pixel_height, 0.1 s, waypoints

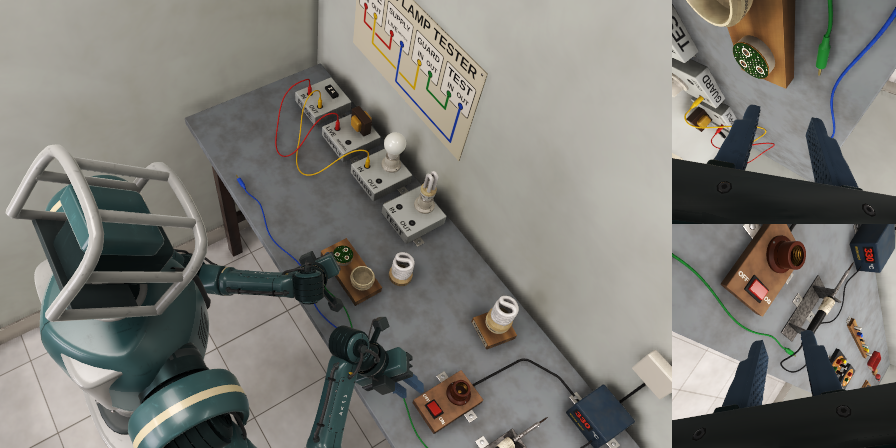R 205 1291 421, 65 74 -17, 76 -65 7, 32. L 10 1355 755, 10 72 69, -88 38 -27, 44. Base. Camera 1459, 3 84 54, 100 -4 0

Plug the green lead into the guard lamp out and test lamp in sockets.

R409388168500501500500 L318266078503519527500 B500500500
